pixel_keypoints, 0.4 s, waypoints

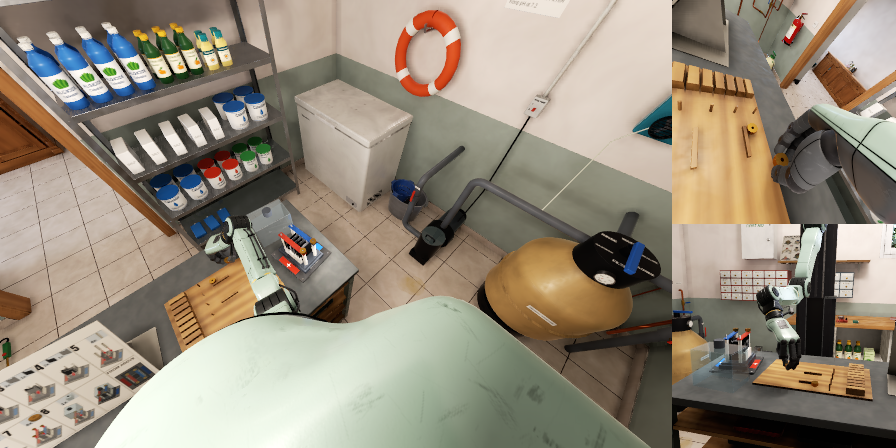R -458 148 941, -1 58 82, -100 -6 3, 17, tips 20 37 148, 30 73 150, 8 72 150, -13 51 68. Base. Camera 940, 0 -58 -82

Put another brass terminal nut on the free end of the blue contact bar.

R398509490411532491407532491t501508498i499495499m500497499r500500499 B500500500
